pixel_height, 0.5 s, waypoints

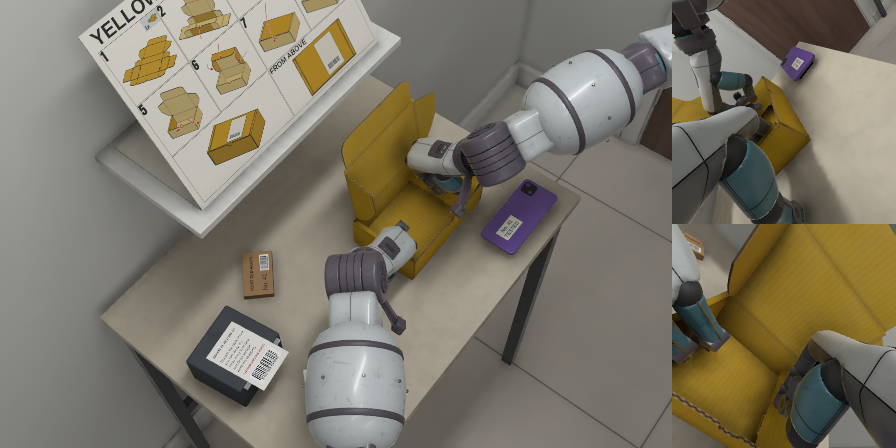R 123 1288 879, 14 97 18, -78 0 63, 0, tips 30 54 100, 28 49 149, 8 54 93. L 9 1314 720, -25 93 26, -64 4 -77, 76, tips 22 -10 153, 30 -107 155, 6 -106 154. Base. Camera 1338, -4 85 53, 100 5 0

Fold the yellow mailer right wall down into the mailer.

R438183029522501482500t500500499i500501500m500500500 L375271008495500503497t500499500i503506500m500500500 B500500500
